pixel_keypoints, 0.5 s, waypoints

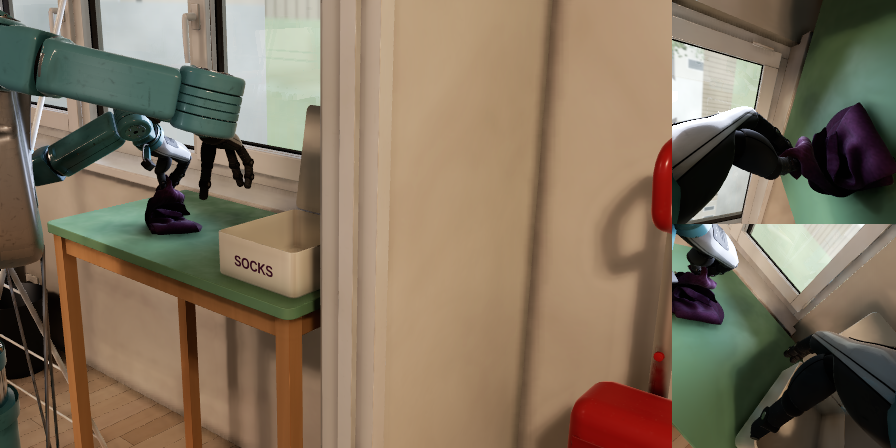R -214 -70 1524, -1 96 28, 52 -24 82, 96, tips 15 -12 123, 21 105 124, 4 106 125. L -372 -91 1776, -29 69 67, -77 25 -59, 2, tips 15 -36 125, 22 -52 126, 4 -53 126. Base. Camera 522, 0 -96 -29

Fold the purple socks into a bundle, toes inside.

R386351500t500500500i500500500m500500500 L365425482346478485353476483t501483494i499510496m501505497 B500500500
